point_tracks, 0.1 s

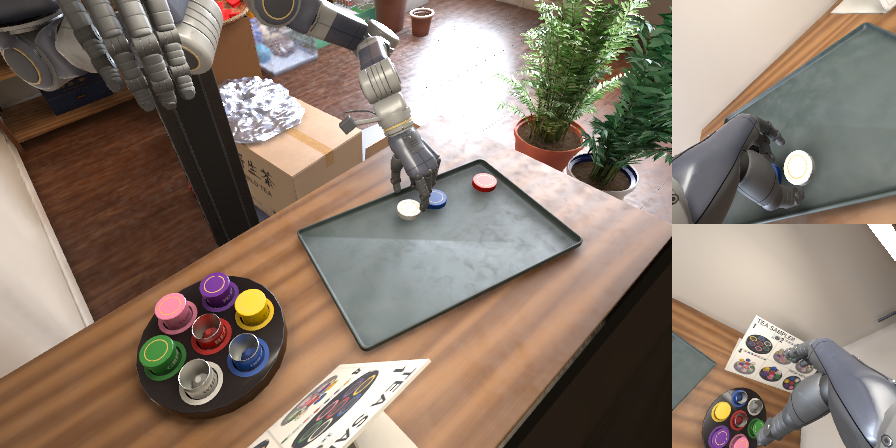R -162 -150 371, 7 68 73, 49 61 -62, 96, tips 15 -12 123, 21 106 124, 4 106 125, -13 107 122, -28 104 102. L 154 -57 831, 9 69 71, -58 -55 60, 41, tips 15 -8 124, 15 -85 125, 6 -44 74, -10 -40 66, -21 -39 59. Base. Camera 624, -8 -68 -73
0: (95.5, -103.4, 0.284)
1: (148.5, 41.1, 0.407)
2: (176.5, 86.2, 0.335)
3: (0.015, -0.012, 0.123)
4: (0.021, 0.106, 0.124)
5: (0.004, 0.106, 0.125)
6: (-0.013, 0.107, 0.122)
7: (-0.028, 0.104, 0.102)
10: (412.0, 147.6, 0.745)
11: (399.2, 188.1, 0.850)
12: (419.5, 203.0, 0.813)
13: (0.015, -0.008, 0.124)
14: (0.015, -0.085, 0.125)
15: (0.006, -0.044, 0.074)
16: (-0.010, -0.040, 0.066)
17: (-0.021, -0.039, 0.059)
base: (0.000, 0.000, 0.000)

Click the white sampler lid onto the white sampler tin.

0: (95.6, -103.6, 0.284)
1: (148.7, 41.0, 0.407)
2: (176.7, 85.9, 0.335)
10: (411.8, 151.6, 0.751)
11: (399.1, 191.4, 0.856)
12: (419.2, 206.2, 0.819)
